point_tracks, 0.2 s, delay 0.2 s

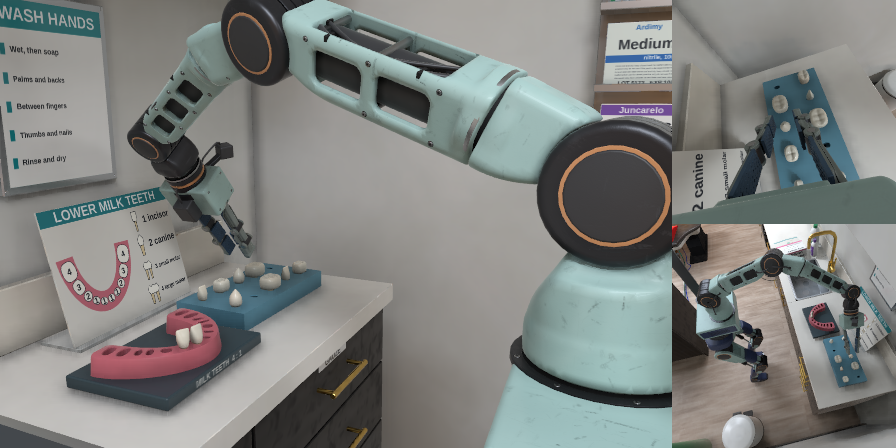R -184 38 1091, 30 62 72, 89 9 -44, 33. Base. Camera 1232, -1 -98 -21
0: (205.1, 201.1, 1.004)
1: (223.2, 242.1, 1.102)
2: (246.6, 245.0, 1.079)
base: (0.000, 0.000, 0.000)

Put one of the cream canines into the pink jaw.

0: (207.4, 209.8, 1.016)
1: (224.5, 249.1, 1.115)
2: (247.8, 252.4, 1.092)
